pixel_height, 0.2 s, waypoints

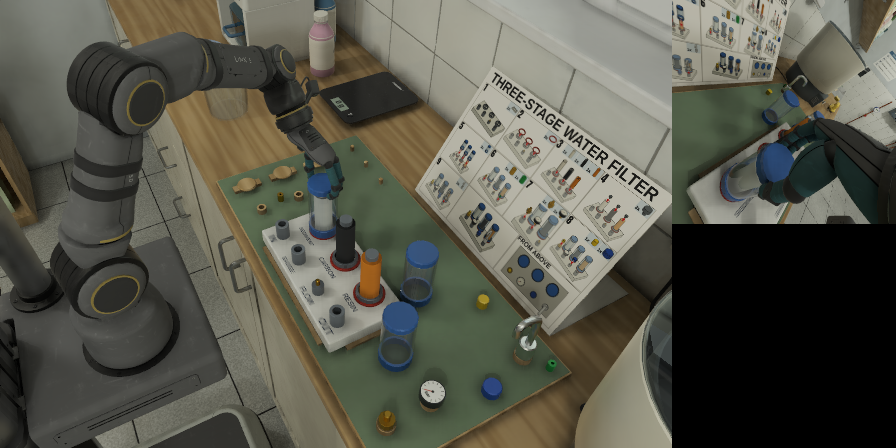R -28 657 729, 0 100 1, 66 1 -75, 48, tips 12 9 105, 18 69 105, 4 70 105. Base. Camera 822, 0 72 69, 100 1 0

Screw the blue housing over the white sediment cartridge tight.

R322182164499559500485t503528494i499483498m500491498 B500500500
